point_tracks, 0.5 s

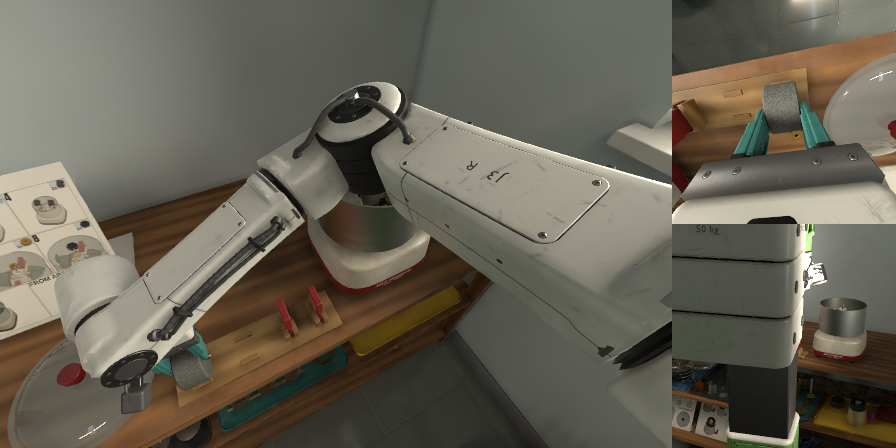R -260 230 488, 1 66 75, -89 35 -30, 45. Base. Camera 1402, 0 -66 -75
0: (149.1, 330.7, 0.398)
1: (203.2, 347.8, 0.498)
2: (163.7, 366.4, 0.478)
base: (0.000, 0.000, 0.000)

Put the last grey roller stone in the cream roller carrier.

0: (155.6, 284.6, 0.355)
1: (209.4, 314.0, 0.455)
2: (173.1, 329.9, 0.438)
